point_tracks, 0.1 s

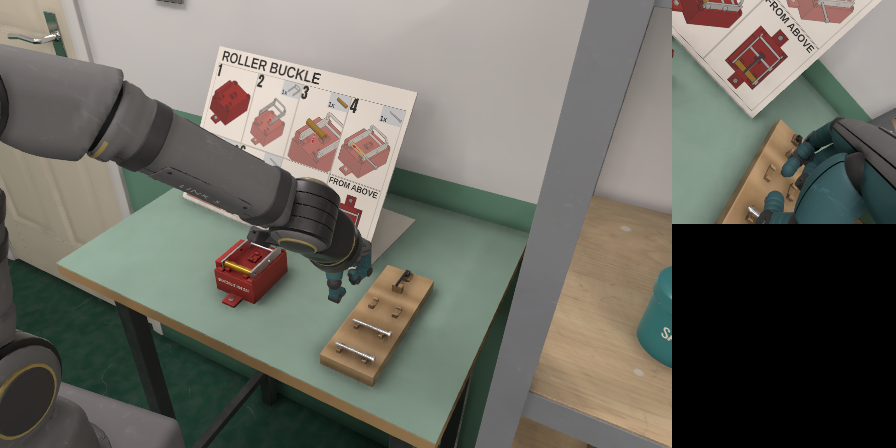R 17 91 728, 0 82 57, 57 -47 68, 8, tips 15 24 90, 15 54 91, 6 36 62. Base. Camera 573, 0 -82 -58
0: (349.3, 217.4, 0.659)
1: (341.9, 295.9, 0.718)
2: (353.4, 284.3, 0.738)
3: (0.015, 0.024, 0.090)
4: (0.015, 0.054, 0.091)
5: (0.006, 0.036, 0.062)
base: (0.000, 0.000, 0.000)

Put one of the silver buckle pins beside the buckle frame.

0: (380.9, 235.1, 0.650)
1: (370.9, 313.1, 0.709)
2: (381.6, 301.0, 0.728)
4: (0.014, 0.055, 0.092)
5: (0.006, 0.037, 0.061)
